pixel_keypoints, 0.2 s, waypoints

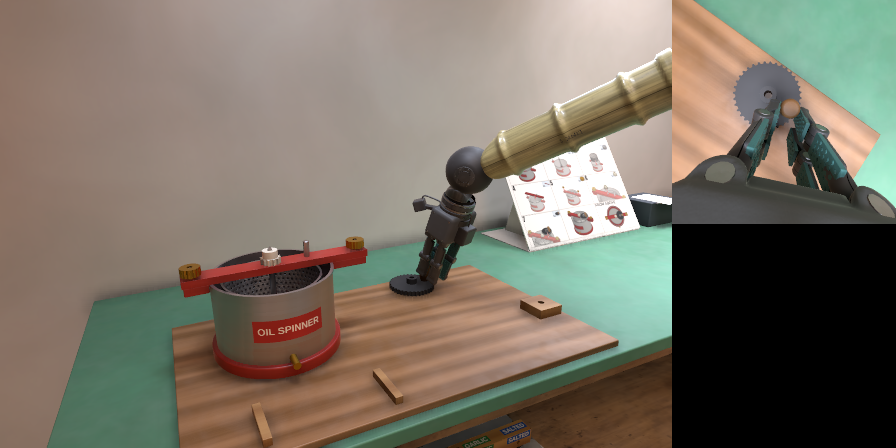R 205 95 915, -17 84 52, 77 -21 60, 21. Camera 410, -5 -96 -28

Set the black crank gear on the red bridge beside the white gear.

R611481489589557494598552487
